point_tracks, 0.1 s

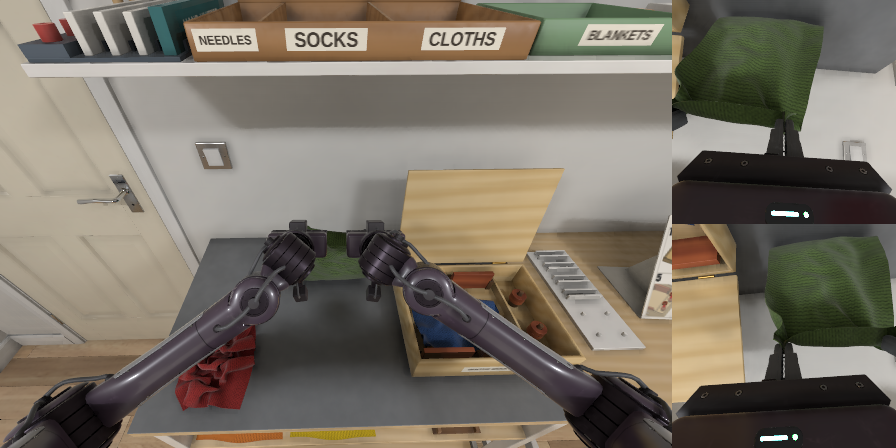R 76 24 652, -1 -15 99, -100 0 -1, 2. L -74 24 651, 0 -15 99, -100 0 0, 2. Base. Head 0 42. Camera 1547, 0 -74 -67
0: (375.4, 245.3, 0.534)
1: (372.5, 233.2, 0.653)
2: (363.0, 233.2, 0.652)
10: (296.2, 245.1, 0.533)
11: (298.6, 233.2, 0.651)
12: (308.1, 233.2, 0.651)
base: (0.000, 0.000, 0.000)
head: (-0.001, 0.734)

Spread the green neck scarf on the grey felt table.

0: (375.7, 251.5, 0.531)
1: (372.2, 239.7, 0.650)
2: (363.6, 239.7, 0.650)
10: (296.1, 251.5, 0.531)
11: (298.9, 239.4, 0.650)
12: (307.6, 239.4, 0.650)
